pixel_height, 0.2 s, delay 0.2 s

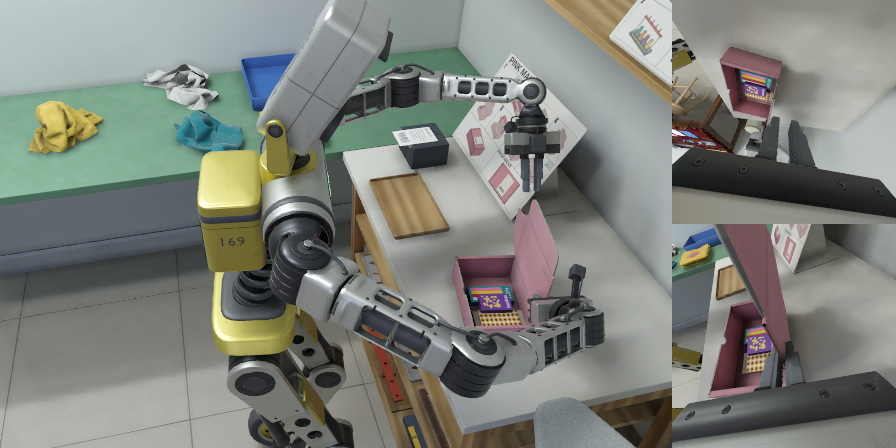R 430 1002 916, -6 56 82, 100 0 8, 6. L 444 893 1159, 4 83 -55, 100 0 8, 14. Base. Camera 1121, 0 66 75, 100 0 0

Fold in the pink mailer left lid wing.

R539300115499500500494 L522211147473500498500 B500500500
